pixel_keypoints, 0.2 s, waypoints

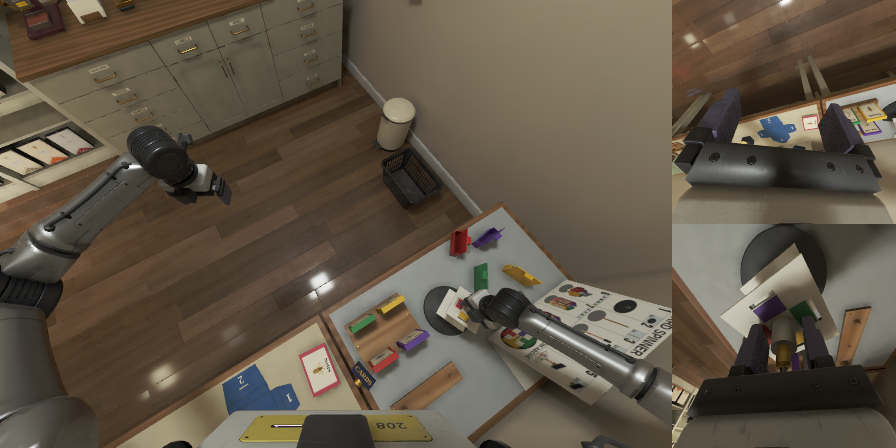R 427 268 757, 1 35 94, 50 81 -31, 42. L -326 -70 604, 0 35 94, 100 0 0, 94. Base. Camera 984, 0 -35 -94

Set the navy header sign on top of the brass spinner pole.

R667624436633611447647640446 L341417502 B500500500
